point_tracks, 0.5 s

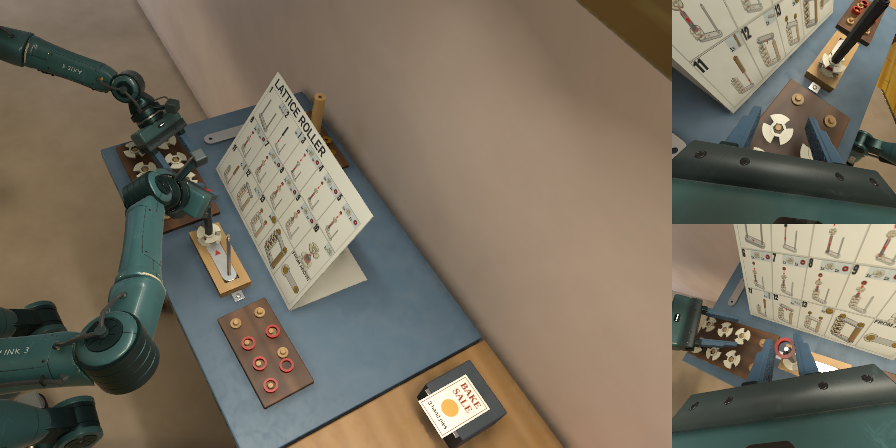R -257 -62 1171, 25 -7 97, 86 48 -19, 27. L -346 -130 1348, 47 79 39, -58 61 -54, 63. Base. Camera 1131, 13 -58 -81
0: (174.0, 192.5, 1.056)
1: (195.6, 186.0, 1.176)
2: (215.0, 197.1, 1.167)
10: (151.6, 120.8, 1.301)
11: (169.8, 176.3, 1.325)
12: (195.7, 155.9, 1.370)
base: (0.000, 0.000, 0.000)

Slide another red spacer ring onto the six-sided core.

0: (174.0, 192.9, 1.055)
1: (201.2, 189.5, 1.173)
2: (209.5, 194.2, 1.169)
10: (151.6, 120.4, 1.303)
11: (169.5, 176.0, 1.328)
12: (195.7, 155.7, 1.372)
